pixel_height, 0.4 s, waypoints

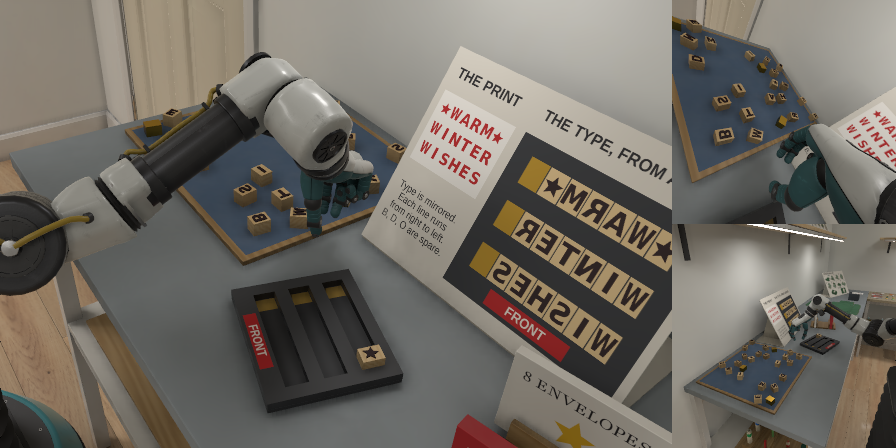R 16 557 751, 0 100 0, 35 0 94, 33, tips 15 23 124, 24 71 125, 7 71 125, -10 41 66, -22 40 58. Base. Camera 635, 4 60 80, 100 -6 0

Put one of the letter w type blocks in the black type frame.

R308184079501462500500t500500500i500500500m500500500r500500500l500499501 B500500500
